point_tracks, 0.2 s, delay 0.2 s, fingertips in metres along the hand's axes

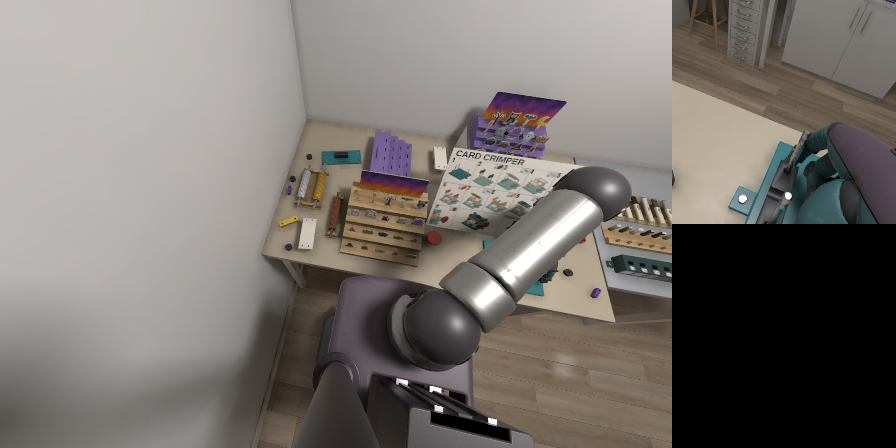R 696 150 854, 37 46 81, -19 89 -42, 49, tips 15 4 124, 15 90 125, 6 45 63, -10 43 56, -22 42 51. Base. Camera 880, 0 -43 -90
0: (551.4, 254.5, 0.757)
1: (538.2, 257.5, 0.869)
2: (541.2, 277.1, 0.840)
3 thumb: (0.015, 0.004, 0.124)
4 index: (0.015, 0.090, 0.125)
5 middle: (0.006, 0.045, 0.063)
6 ring: (-0.010, 0.043, 0.056)
7 little: (-0.022, 0.042, 0.051)
base: (0.000, 0.000, 0.000)

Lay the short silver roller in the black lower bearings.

0: (551.4, 254.4, 0.757)
1: (538.1, 256.9, 0.870)
2: (541.4, 277.7, 0.839)
3 thumb: (0.015, 0.000, 0.124)
4 index: (0.015, 0.094, 0.125)
5 middle: (0.006, 0.043, 0.072)
6 ring: (-0.010, 0.040, 0.063)
7 little: (-0.021, 0.040, 0.056)
